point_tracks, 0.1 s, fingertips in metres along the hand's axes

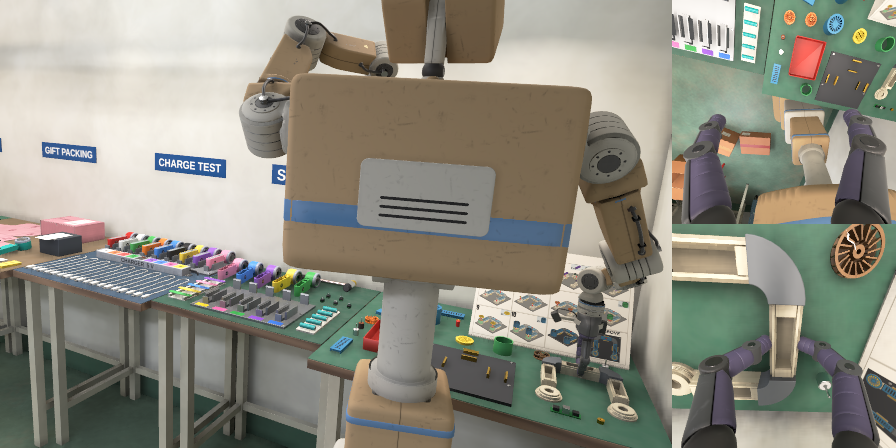R 628 368 1174, -7 98 19, 39 -15 91, 25, tips 0 -21 145, 0 21 146. L 87 -112 1180, -7 98 18, 99 9 -14, 126, tips 0 75 146, 0 -74 147. Base. Camera 558, 7 -98 -18
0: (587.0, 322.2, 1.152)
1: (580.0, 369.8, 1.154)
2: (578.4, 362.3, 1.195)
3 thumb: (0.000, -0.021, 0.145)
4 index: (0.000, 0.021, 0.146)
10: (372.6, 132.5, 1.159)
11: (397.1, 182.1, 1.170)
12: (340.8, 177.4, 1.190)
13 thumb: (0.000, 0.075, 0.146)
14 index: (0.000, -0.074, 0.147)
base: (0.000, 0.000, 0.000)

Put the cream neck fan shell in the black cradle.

0: (587.1, 321.9, 1.151)
1: (579.8, 368.3, 1.160)
2: (578.7, 363.3, 1.187)
3 thumb: (0.000, 0.014, 0.125)
4 index: (0.000, -0.028, 0.113)
10: (372.5, 132.6, 1.158)
11: (397.1, 182.0, 1.170)
12: (340.8, 177.5, 1.190)
